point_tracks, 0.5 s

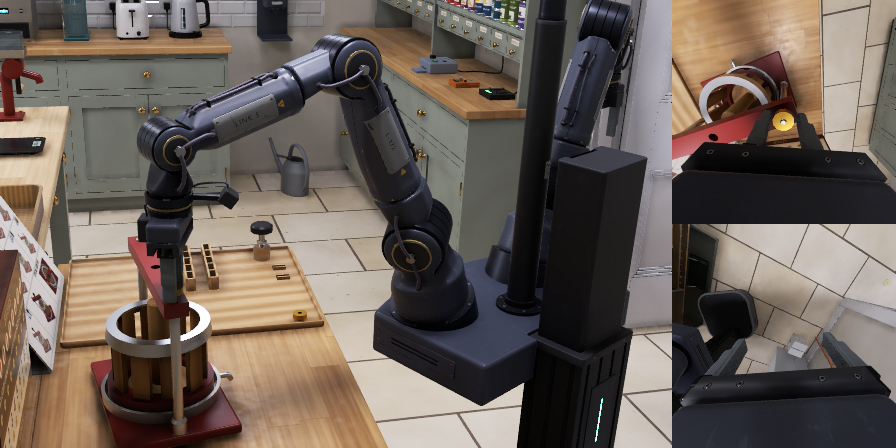R 623 -212 2107, -3 93 36, 73 -22 64, 110. L -245 95 1329, -3 93 36, -3 36 -93, 38. Base. Camera 1704, 3 -93 -36
0: (603.2, 84.5, 2.064)
1: (581.4, 138.7, 2.065)
2: (611.0, 130.0, 2.149)
10: (168.7, 211.5, 1.286)
11: (168.0, 294.7, 1.302)
12: (175.7, 278.3, 1.356)
base: (0.000, 0.000, 0.000)

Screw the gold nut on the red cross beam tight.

0: (603.2, 84.4, 2.064)
1: (581.4, 138.7, 2.065)
2: (611.0, 130.0, 2.149)
10: (168.9, 211.8, 1.286)
11: (170.8, 289.5, 1.319)
12: (173.5, 283.8, 1.338)
